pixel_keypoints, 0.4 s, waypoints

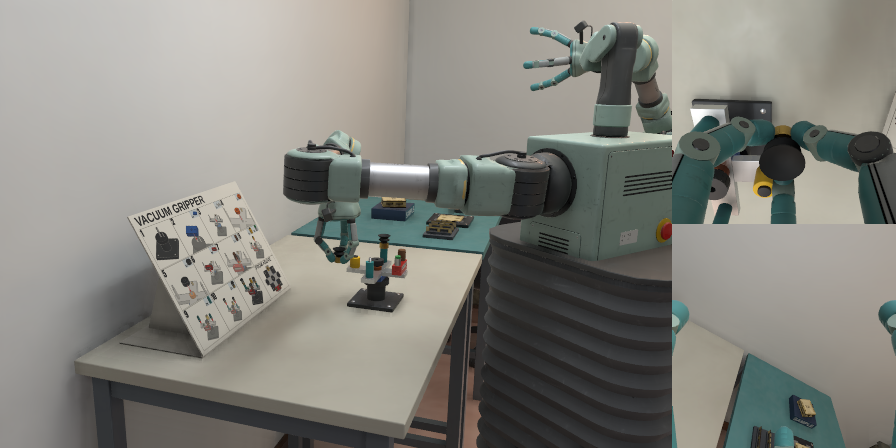R 500 -412 1603, -91 -3 41, 40 -33 86, 142, tips 0 -82 147, 71 41 147, -71 41 147. L 6 72 1435, -1 97 24, -98 4 -22, 16, tips 0 15 146, 14 -8 146, -14 -9 146. Base. Camera 538, 1 -97 -24

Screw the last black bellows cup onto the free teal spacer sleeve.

R745251500690262500699251500 L529447485526527482531523488t500492496i490505495m510506495 B500500500
